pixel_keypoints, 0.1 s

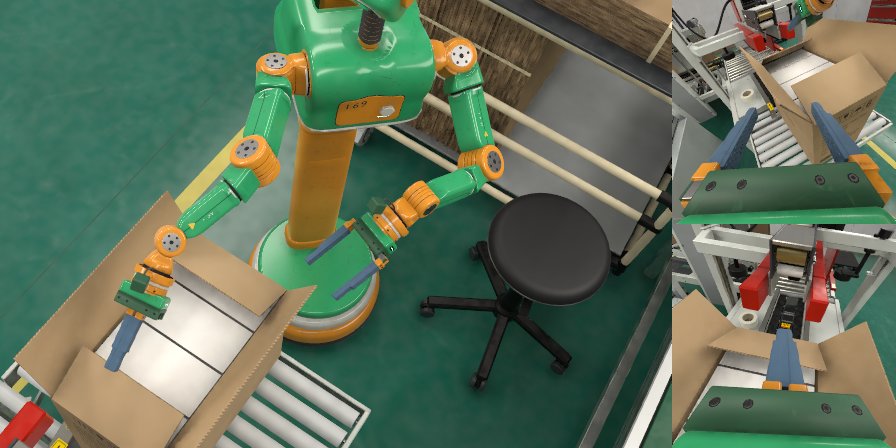R -377 236 1428, -41 91 -4, -91 -41 11, 0. L -20 96 1562, -78 62 -2, -56 -69 46, 80. Camera 2481, 11 -48 -87

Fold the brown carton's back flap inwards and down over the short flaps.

R307612502284711502271703502 L536519500472551500501608500
